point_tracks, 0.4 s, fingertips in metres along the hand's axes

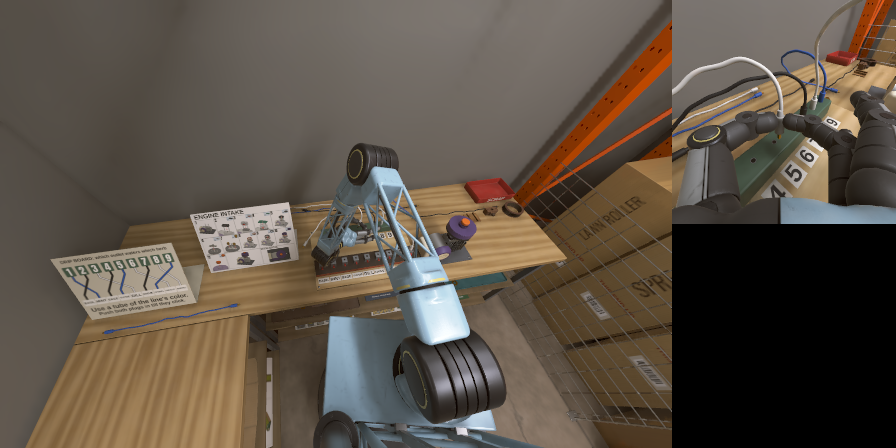R 123 -6 1124, 64 -49 59, 76 52 -39, 5, tips 0 -20 159, 30 95 176, 0 8 162, -30 95 176. Base. Head 3 53. Camera 1004, 0 -60 -80
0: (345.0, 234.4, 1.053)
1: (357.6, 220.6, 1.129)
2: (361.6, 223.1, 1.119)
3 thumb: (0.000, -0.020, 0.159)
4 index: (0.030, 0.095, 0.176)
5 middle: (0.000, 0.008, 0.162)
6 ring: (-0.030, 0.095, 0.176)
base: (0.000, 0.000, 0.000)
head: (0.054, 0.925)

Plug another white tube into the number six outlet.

0: (353.8, 230.9, 1.066)
1: (366.0, 217.9, 1.142)
2: (369.3, 219.9, 1.134)
3 thumb: (0.000, -0.001, 0.147)
4 index: (0.030, 0.094, 0.176)
5 middle: (0.000, -0.019, 0.142)
6 ring: (-0.030, 0.094, 0.176)
